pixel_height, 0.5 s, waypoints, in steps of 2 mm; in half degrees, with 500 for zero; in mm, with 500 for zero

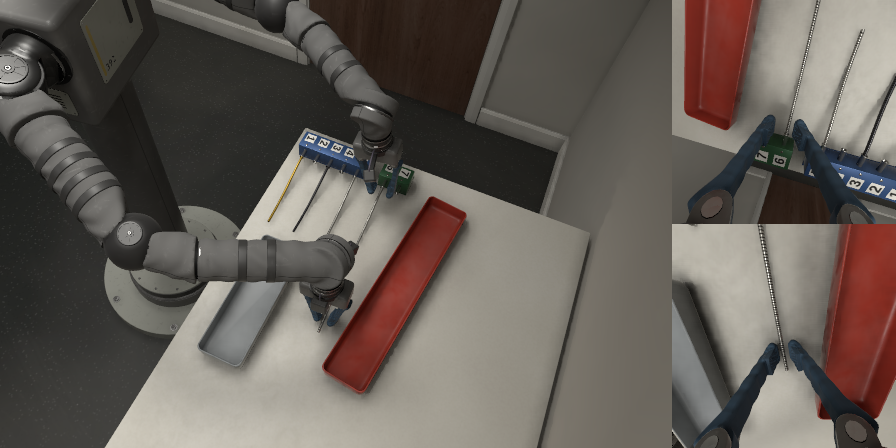R 14 1164 478, 0 100 0, 93 0 -36, 15. L 141 1107 775, 15 99 -6, -92 16 36, 28. Camera 1998, 3 85 52, 100 -3 0

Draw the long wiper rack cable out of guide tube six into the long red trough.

R324316419500500500485 L380188442
